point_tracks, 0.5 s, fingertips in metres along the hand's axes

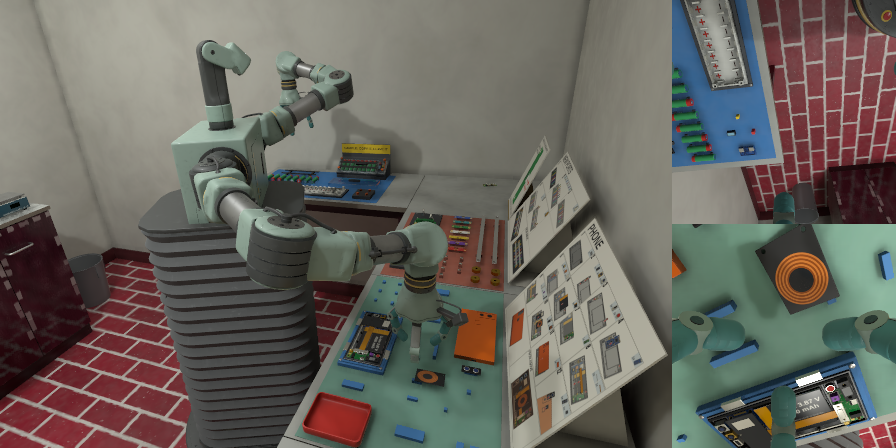R 168 252 849, 6 91 42, -97 15 -20, 54, tips 0 -35 136, 30 17 136, -31 17 136. L -170 -383 1645, 6 91 42, 4 41 -91, 142, tips 0 82 147, 71 -41 147, -71 -41 147. Base. Camera 1450, -6 -91 -42
0: (418.4, 297.0, 0.799)
1: (433.4, 341.8, 0.856)
2: (399.9, 349.3, 0.842)
3 thumb: (0.000, -0.035, 0.136)
4 index: (0.030, 0.017, 0.136)
5 middle: (-0.031, 0.017, 0.136)
10: (289.1, 95.8, 1.596)
11: (291.2, 131.3, 1.572)
12: (293.2, 123.1, 1.719)
13 thumb: (0.000, 0.082, 0.147)
14 index: (0.071, -0.041, 0.147)
15 middle: (-0.071, -0.041, 0.147)
base: (0.000, 0.000, 0.000)

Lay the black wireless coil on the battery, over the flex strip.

0: (433.6, 320.2, 0.774)
1: (450.5, 372.1, 0.813)
2: (412.2, 365.3, 0.836)
4 index: (0.031, 0.018, 0.136)
10: (289.1, 95.8, 1.596)
11: (291.2, 131.3, 1.572)
12: (293.2, 123.0, 1.719)
